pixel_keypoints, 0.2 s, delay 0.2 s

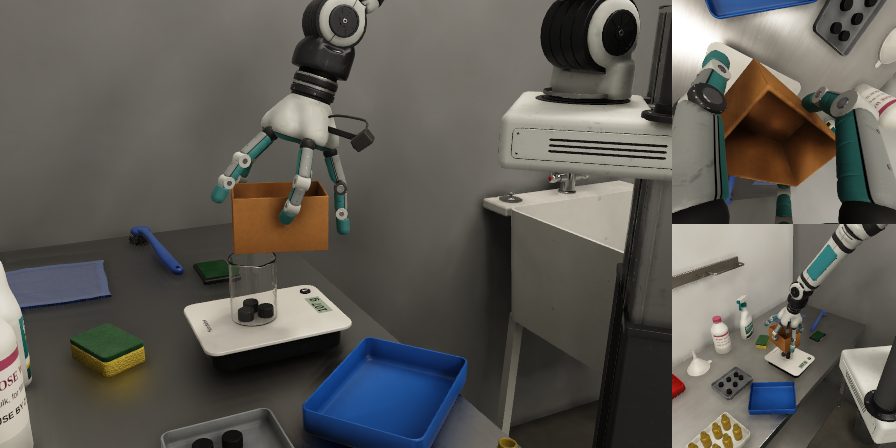R -78 -25 866, -30 94 13, -95 -29 -7, 156, tips 0 -93 146, 43 -15 147, 53 73 147, -44 60 148, -58 -18 149. Camera 1364, 0 -95 -30

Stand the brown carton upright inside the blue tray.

R501356468538510484416470427t500501500i494502499m500500500r501499500l503501500
